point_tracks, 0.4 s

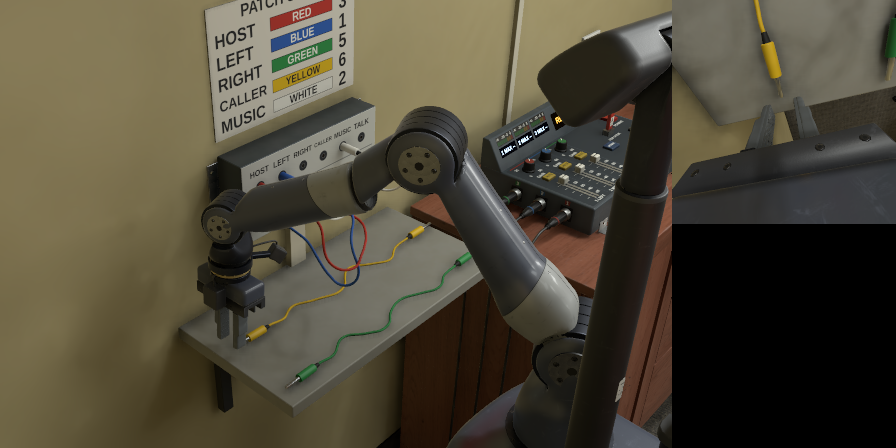R -173 184 1431, -5 87 49, 75 36 -56, 28. Camera 953, 0 -85 -53
0: (229.5, 273.1, 1.372)
1: (220.4, 328.3, 1.444)
2: (240.3, 340.6, 1.417)

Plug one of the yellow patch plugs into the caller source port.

0: (247.8, 272.5, 1.404)
1: (238.2, 326.4, 1.476)
2: (257.6, 338.7, 1.449)
